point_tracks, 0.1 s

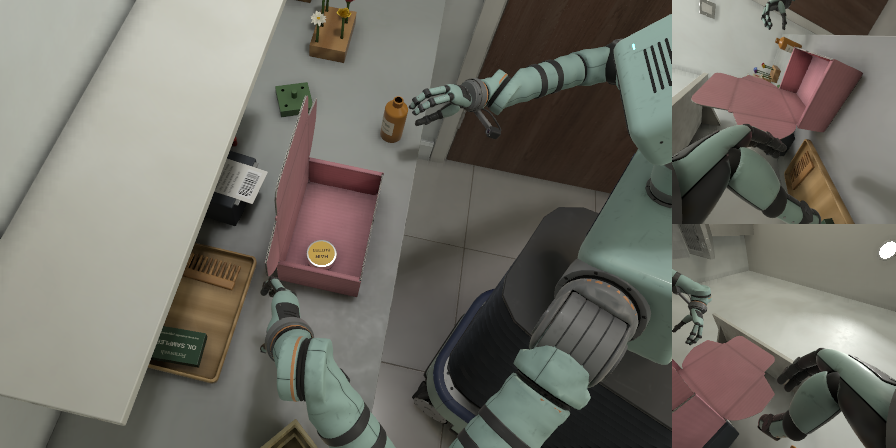R 160 -210 1086, -89 45 11, -26 -28 -92, 40, tips 13 13 104, 18 65 105, 3 66 105. L -105 148 873, -48 32 81, -5 92 -39, 74, tips 13 4 104, 18 -83 106, 3 -83 105. Base. Camera 982, 5 -47 -88
0: (474.6, 84.9, 1.073)
1: (419.6, 121.3, 1.114)
2: (416.0, 107.1, 1.059)
3: (0.013, 0.013, 0.104)
4: (0.018, 0.065, 0.105)
5: (0.003, 0.066, 0.105)
10: (300.6, 302.2, 0.775)
11: (264.3, 348.9, 0.854)
12: (270.1, 289.0, 0.891)
13: (0.013, 0.004, 0.104)
14: (0.018, -0.083, 0.106)
15: (0.003, -0.083, 0.105)
base: (0.000, 0.000, 0.000)

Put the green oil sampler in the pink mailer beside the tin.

0: (474.2, 84.9, 1.074)
1: (419.2, 121.4, 1.114)
2: (415.5, 107.0, 1.059)
10: (263.5, 314.5, 0.792)
11: (227.5, 360.1, 0.867)
12: (237.7, 301.4, 0.908)
13: (0.013, 0.005, 0.104)
